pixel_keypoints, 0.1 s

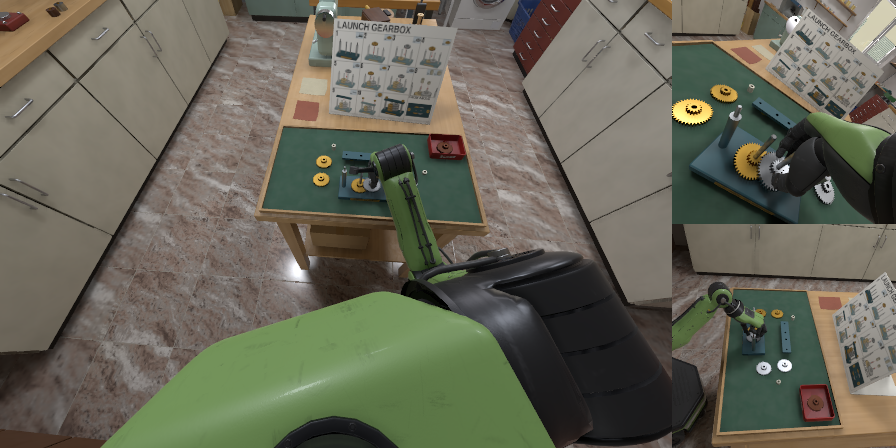R 118 -138 710, 0 45 89, 11 -89 45, 22, tips 15 28 124, 25 66 125, 6 65 125, -10 43 56. Base. Camera 639, 0 -45 -89

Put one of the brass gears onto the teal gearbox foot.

R545380458537436461538416468t500499500i499501500m500502500r500499506 B500500500
